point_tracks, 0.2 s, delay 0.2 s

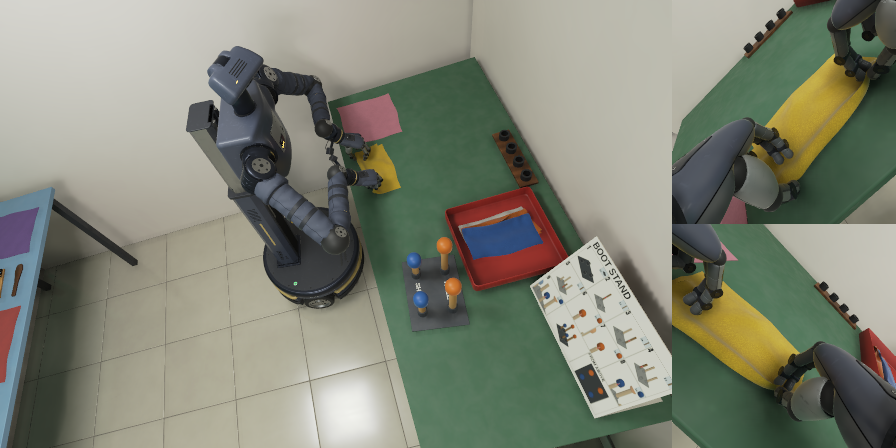R 145 -149 1800, 28 48 83, 88 -47 -3, 0, tips 17 48 121, 23 61 125, 6 63 124, -10 43 56, -22 42 51. L 100 -285 1898, 25 50 83, -97 14 21, 27, tips 15 -26 125, 24 -68 125, 6 -68 126, -10 -40 66, -21 -39 60. Base. Camera 1489, -21 -50 -84
0: (363.9, 169.1, 1.700)
1: (368.4, 187.5, 1.800)
2: (372.8, 185.2, 1.799)
3: (0.017, 0.048, 0.121)
4: (0.023, 0.061, 0.125)
5: (0.006, 0.063, 0.124)
6: (-0.010, 0.043, 0.056)
7: (-0.022, 0.042, 0.051)
10: (352.4, 138.0, 1.798)
11: (353.0, 157.4, 1.903)
12: (363.9, 155.6, 1.893)
13: (0.015, -0.026, 0.125)
14: (0.024, -0.068, 0.125)
15: (0.006, -0.068, 0.126)
16: (-0.010, -0.040, 0.066)
17: (-0.021, -0.039, 0.060)
base: (0.000, 0.000, 0.000)

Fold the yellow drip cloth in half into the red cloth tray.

0: (364.1, 169.1, 1.700)
1: (368.6, 187.5, 1.800)
2: (372.9, 185.2, 1.799)
3: (0.017, 0.056, 0.118)
4: (0.022, 0.056, 0.123)
5: (0.006, 0.059, 0.122)
6: (-0.011, 0.042, 0.056)
7: (-0.021, 0.042, 0.051)
10: (351.2, 138.9, 1.801)
11: (353.5, 157.8, 1.905)
12: (361.5, 156.4, 1.897)
13: (0.015, -0.031, 0.125)
14: (0.024, -0.062, 0.125)
15: (0.006, -0.063, 0.126)
17: (-0.021, -0.039, 0.059)
